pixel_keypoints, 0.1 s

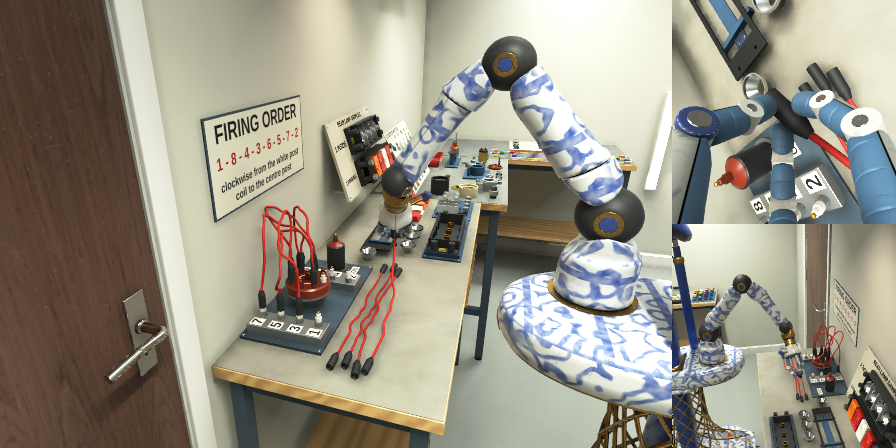R 160 20 1220, 8 46 88, -7 89 -46, 16, tips 0 -15 147, 15 7 149, -14 7 148. Base. Camera 623, -3 -93 -37

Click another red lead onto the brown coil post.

R544490482539515482539526487t500500500i495499497m506499498 B500500500
